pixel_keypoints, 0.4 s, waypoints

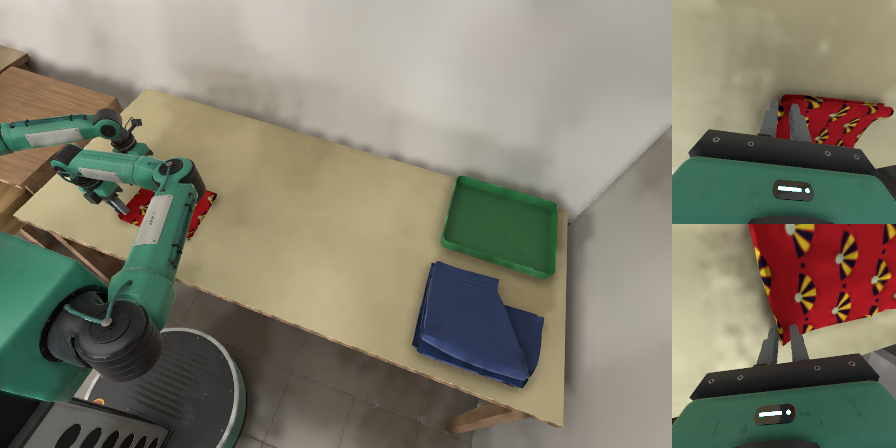R -680 -46 1165, 21 61 76, 92 13 -36, 18. L -630 -172 1251, 21 60 77, 92 13 -36, 18. Base. Camera 1006, 4 -55 -84

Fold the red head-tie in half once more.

R254430483277469485286471485 L288375485 B500500500
